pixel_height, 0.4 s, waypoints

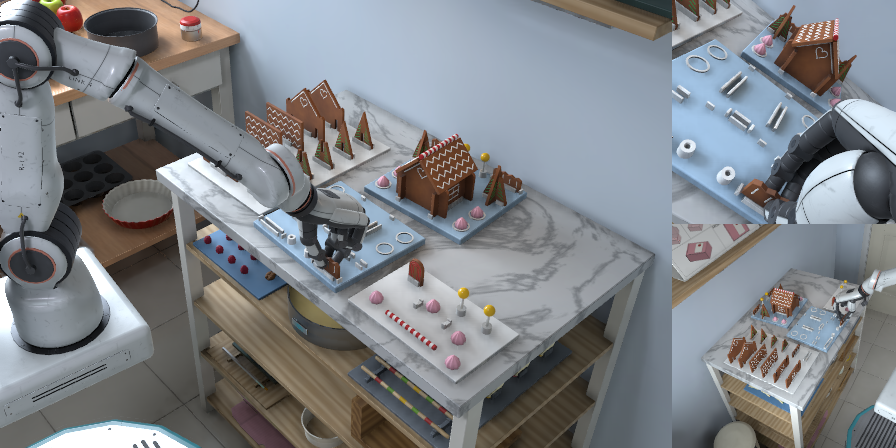R -8 977 1177, 0 100 1, 75 -1 66, 2, tips 22 55 176, 33 79 178, 9 78 178, -14 60 80, -31 59 72. Base. Camera 1031, 1 61 79, 100 -1 0

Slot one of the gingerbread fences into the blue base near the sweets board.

R326259046500499499498t501511496i499495498m499496498r500500500l501500500
